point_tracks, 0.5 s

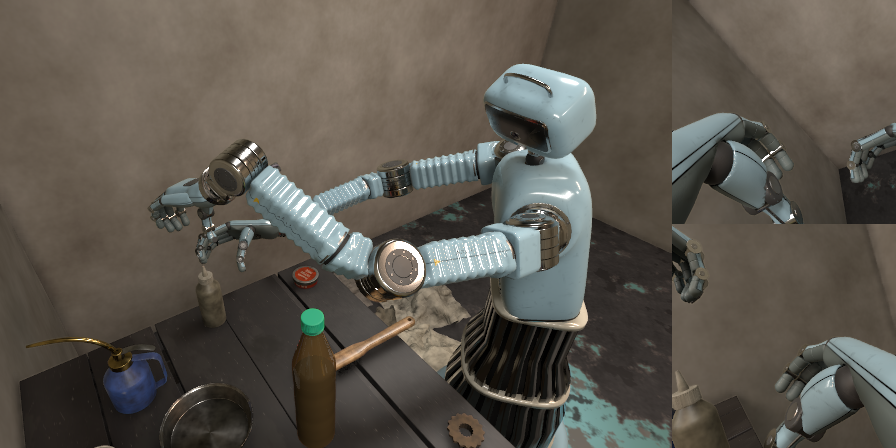R -270 89 1011, -19 88 -43, -96 -25 -9, 78, tips 16 42 128, 25 136 127, 7 137 128, -11 137 123, -27 140 106. L -276 8 831, -1 83 56, 84 31 -45, 69, tips 16 -46 128, 25 -132 127, 6 -132 127, -11 -133 122, -28 -135 106. Camera 730, 1 -83 -56
0: (236.8, 216.2, 1.063)
1: (242.5, 264.8, 1.015)
2: (202.1, 255.0, 1.007)
3: (0.016, 0.042, 0.128)
4: (0.025, 0.136, 0.127)
5: (0.007, 0.137, 0.128)
6: (-0.011, 0.137, 0.123)
7: (-0.027, 0.140, 0.106)
10: (183.6, 172.7, 0.764)
11: (211.3, 234.5, 0.811)
12: (180.1, 220.1, 0.851)
13: (0.016, -0.046, 0.128)
14: (0.025, -0.132, 0.127)
15: (0.006, -0.132, 0.127)
16: (-0.011, -0.133, 0.122)
17: (-0.028, -0.135, 0.106)

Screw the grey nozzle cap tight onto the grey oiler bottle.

0: (237.5, 212.5, 1.073)
1: (243.3, 260.4, 1.025)
2: (203.3, 250.7, 1.017)
3: (0.016, 0.041, 0.128)
4: (0.025, 0.137, 0.128)
5: (0.007, 0.137, 0.127)
10: (183.6, 172.8, 0.763)
11: (211.3, 234.7, 0.810)
12: (179.9, 220.3, 0.851)
13: (0.016, -0.045, 0.128)
